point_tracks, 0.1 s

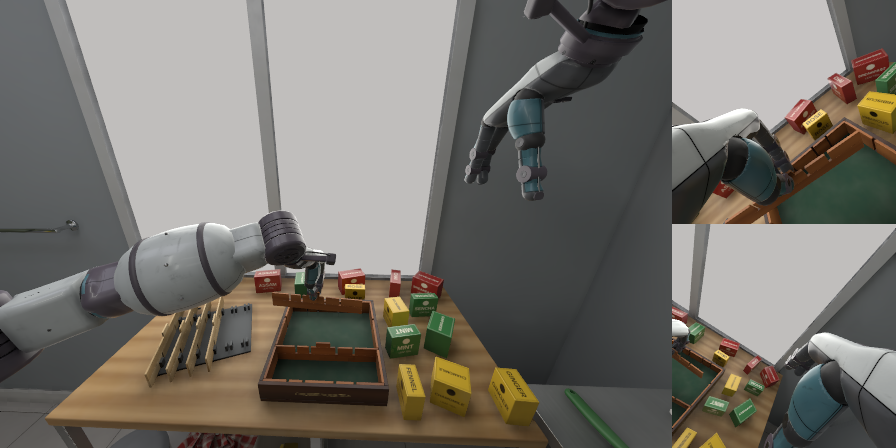R 270 -72 372, 0 94 34, 4 -33 94, 119, tips 21 -14 152, 30 130 154, 6 130 155. L -60 188 625, 1 92 39, -20 39 -90, 0, tips 22 -48 153, 29 -68 154, 6 -67 155. Base. Head 2 20. Camera 1444, 0 -94 -34
0: (517.6, 97.6, 0.331)
1: (530.9, 187.0, 0.306)
2: (475.0, 173.9, 0.437)
3: (0.021, -0.014, 0.152)
4: (0.030, 0.130, 0.154)
5: (0.006, 0.130, 0.155)
10: (311.1, 253.1, 0.578)
11: (312.3, 292.8, 0.616)
12: (314.3, 288.0, 0.634)
13: (0.022, -0.048, 0.153)
14: (0.029, -0.068, 0.154)
15: (0.006, -0.067, 0.155)
base: (0.000, 0.000, 0.000)
head: (0.038, 0.344)

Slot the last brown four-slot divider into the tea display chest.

0: (517.9, 97.5, 0.331)
1: (531.0, 187.1, 0.306)
2: (475.0, 173.9, 0.437)
10: (324.6, 257.1, 0.578)
11: (324.7, 296.3, 0.617)
12: (325.5, 291.3, 0.636)
13: (0.022, -0.061, 0.148)
14: (0.030, -0.060, 0.151)
15: (0.006, -0.063, 0.152)
